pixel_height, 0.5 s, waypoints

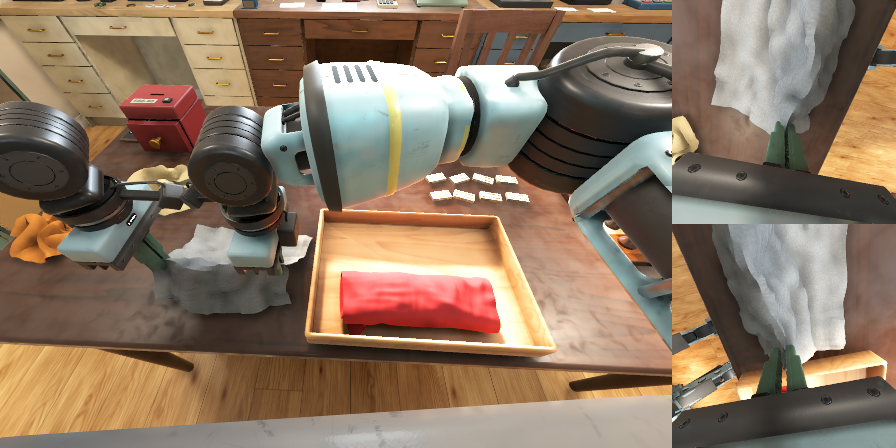R -97 356 196, -1 100 0, 3 0 100, 8. L -284 353 201, -1 100 0, -4 0 -100, 2. Base. Head -3 52. Camera 426, 0 79 62, 100 0 0

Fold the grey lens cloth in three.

R262260136500501500497 L120251142500501500499
